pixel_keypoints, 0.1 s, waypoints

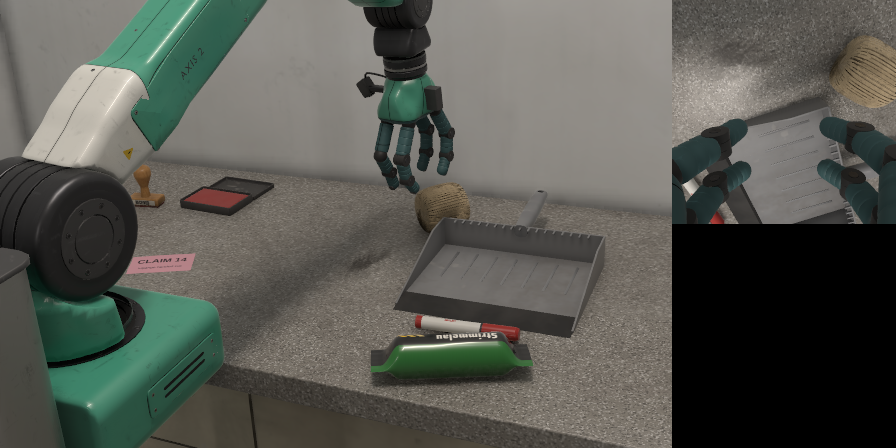R 119 -74 1381, 14 89 43, 65 -41 64, 53, tips 19 -34 147, 18 34 147, -18 34 147, -18 -35 147. Camera 637, -7 -91 -40

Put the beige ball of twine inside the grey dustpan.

R577305503567436506600407505t500498500i500502500m500502500r500498500
